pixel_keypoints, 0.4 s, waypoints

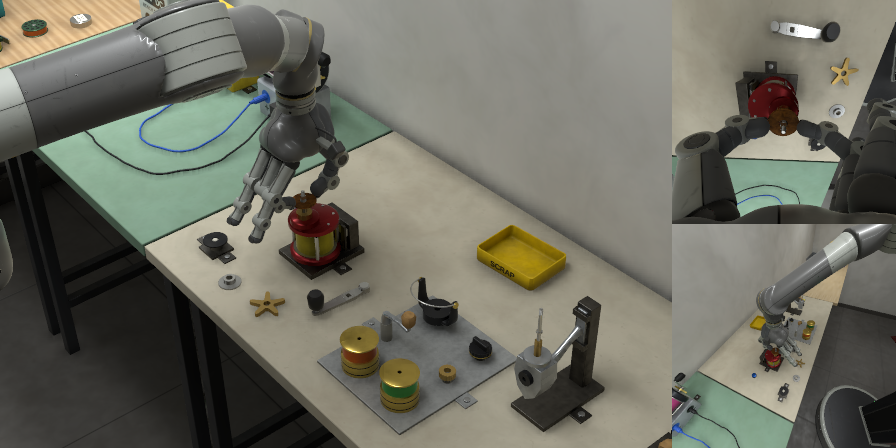R -53 -38 1789, 4 80 60, -79 39 -47, 33, tips 0 -30 158, 30 112 167, 0 26 160, -30 111 168. Camera 1159, -4 -80 -60

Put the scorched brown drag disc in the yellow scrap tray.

R461344490475435488455448492t500502499i500499500m500497499r500505496
